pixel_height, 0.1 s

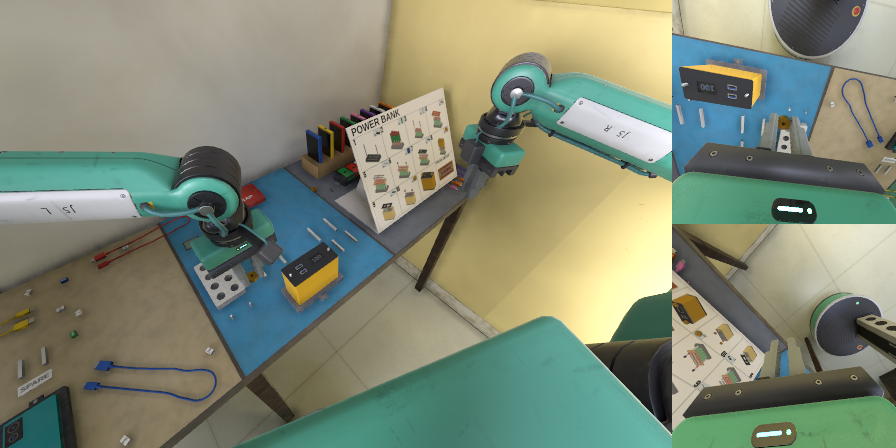R 285 346 427, 1 100 0, 19 0 -98, 11. L -153 404 253, 0 100 0, -75 0 -66, 18. Base. Camera 559, 0 73 69, 100 0 0

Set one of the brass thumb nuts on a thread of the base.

R469189212500500500500 L252274155500500500482 B520451499
